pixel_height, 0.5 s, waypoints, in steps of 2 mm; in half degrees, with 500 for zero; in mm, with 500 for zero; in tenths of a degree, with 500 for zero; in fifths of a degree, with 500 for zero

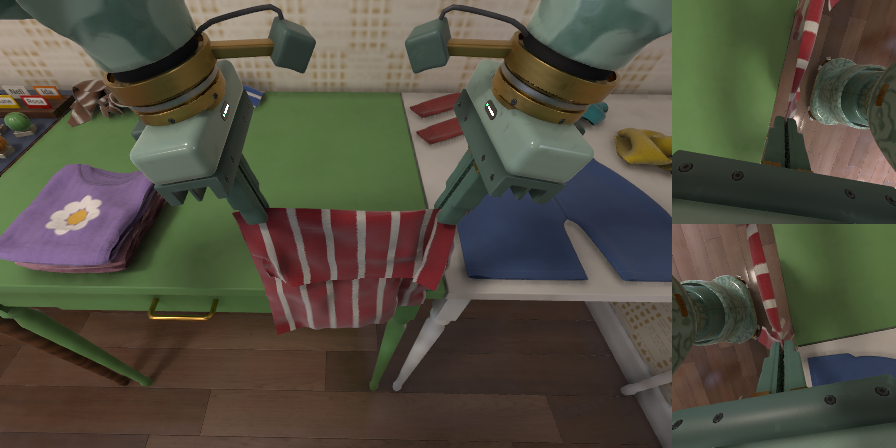R 115 230 214, -21 98 3, 0 -3 100, 4. L -82 230 213, 21 98 4, 0 4 -100, 2. Base. Head 0 50. Camera 1247, 0 77 64, 100 0 0

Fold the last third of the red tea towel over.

R431175499500500500496 L266175499500500500498 B500500500
